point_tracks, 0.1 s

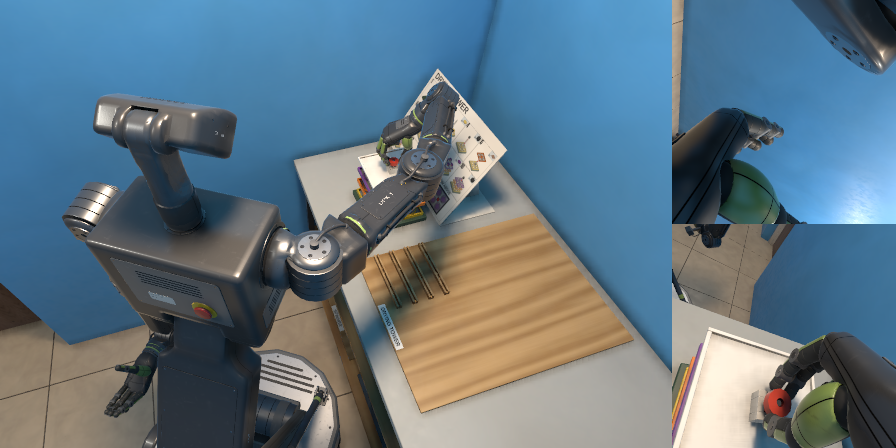R 164 -181 1257, 1 64 77, -100 -3 4, 20, tips 15 28 125, 24 63 125, 6 63 125, -10 43 56, -22 42 51. L -565 431 1150, -34 -4 -94, 7 -100 2, 96, tips 15 12 123, 21 -106 124, 4 -106 125, -13 -107 122, -28 -104 102. Base. Camera 1854, -1 -64 -77
0: (396.9, 124.6, 1.165)
1: (399.9, 159.1, 1.256)
2: (385.7, 158.7, 1.258)
3: (0.015, 0.028, 0.125)
4: (0.024, 0.063, 0.125)
5: (0.006, 0.063, 0.125)
6: (-0.010, 0.043, 0.056)
7: (-0.022, 0.042, 0.051)
10: (150.8, 376.3, 1.263)
11: (118.5, 367.1, 1.151)
12: (115.1, 412.0, 1.149)
13: (0.015, 0.012, 0.123)
14: (0.021, -0.106, 0.124)
15: (0.004, -0.106, 0.125)
16: (-0.013, -0.107, 0.122)
17: (-0.028, -0.104, 0.102)
base: (0.000, 0.000, 0.000)

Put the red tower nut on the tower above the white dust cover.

0: (396.4, 124.6, 1.165)
1: (397.1, 159.3, 1.256)
2: (388.3, 158.6, 1.259)
3: (0.015, 0.043, 0.121)
4: (0.023, 0.058, 0.123)
5: (0.006, 0.054, 0.121)
6: (-0.011, 0.042, 0.056)
10: (150.8, 376.3, 1.263)
11: (118.6, 367.0, 1.151)
12: (115.2, 412.0, 1.149)
